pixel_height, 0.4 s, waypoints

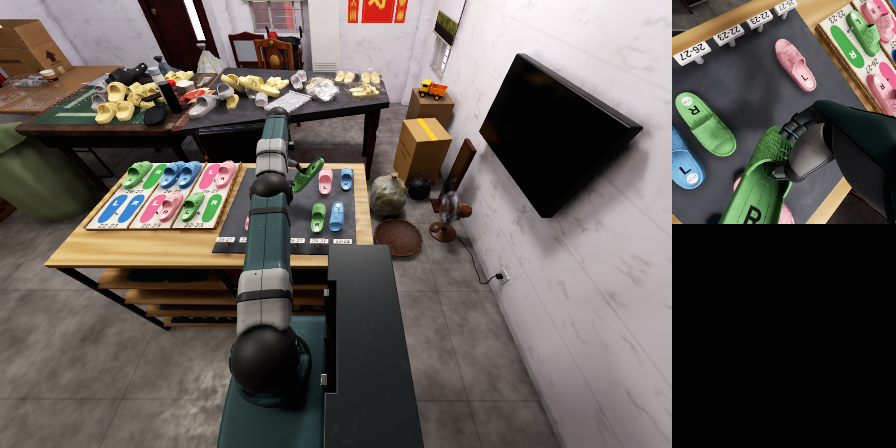R -153 622 758, 60 80 4, -78 60 -16, 39, tips 15 19 124, 21 73 126, 4 73 126. Base. Head -90 50. Camera 746, 0 77 64, 100 0 0

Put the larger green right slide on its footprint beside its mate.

R291166125544593519485t501510499i500491499m500495499 B500500500
